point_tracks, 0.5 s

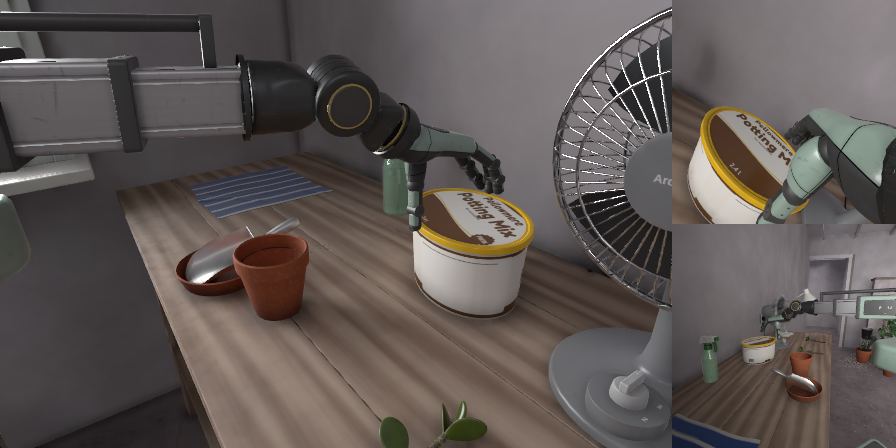R 157 -30 604, 32 81 50, 85 -47 23, 96, tips 15 -12 123, 21 106 124, 4 106 125, -12 107 121. Camera 390, -6 -91 -41
0: (430.6, 120.5, 0.544)
1: (414.7, 221.2, 0.591)
2: (481.8, 182.2, 0.617)
3: (0.015, -0.012, 0.123)
4: (0.021, 0.106, 0.124)
5: (0.004, 0.106, 0.125)
6: (-0.012, 0.107, 0.121)

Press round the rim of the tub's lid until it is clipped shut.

0: (419.0, 125.8, 0.550)
1: (413.1, 223.6, 0.602)
2: (475.4, 177.2, 0.625)
3: (0.014, -0.013, 0.123)
4: (0.022, 0.106, 0.124)
